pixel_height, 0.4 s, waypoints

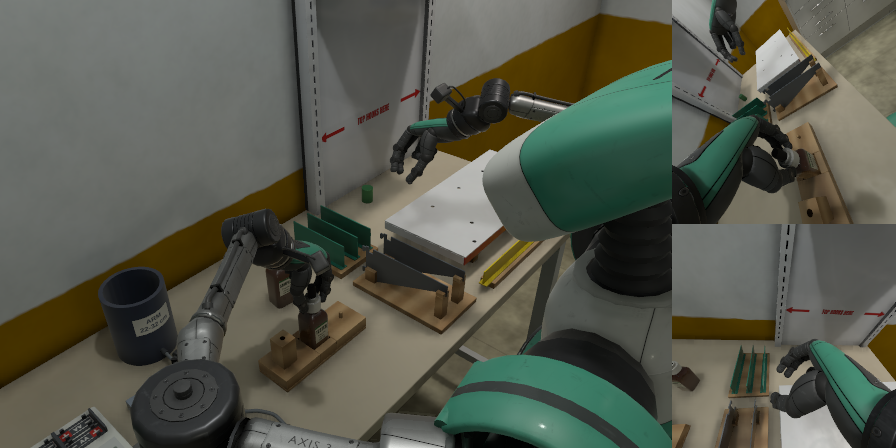R 118 559 1009, -45 87 -21, -44 0 90, 30, tips 15 24 125, 24 69 125, 7 69 125, -10 40 66, -21 39 59. L -60 651 743, -1 100 0, -56 0 -83, 23, tips 15 -27 124, 24 -66 126, 7 -65 125, -10 -41 57, -22 -41 51. Base. Camera 767, -2 56 83, 100 3 0

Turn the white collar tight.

R404171208500500500501t500500500i500501501m500500500r500500500l499500500 L311299115500593500485t501487497i499508498m500505498r500498499l500500500
